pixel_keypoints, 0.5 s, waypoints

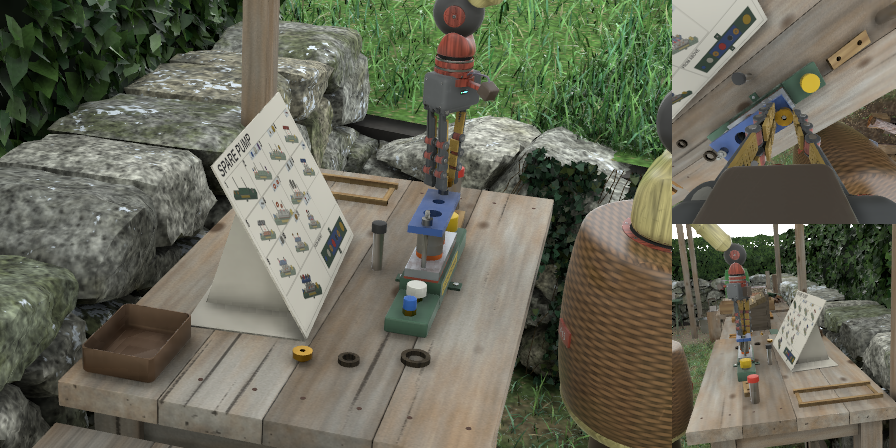R 185 -85 1909, -5 92 38, 73 -23 64, 28. Base. Camera 804, 5 -93 -38

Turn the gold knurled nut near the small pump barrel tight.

R613323500595421511618426489 B500499500
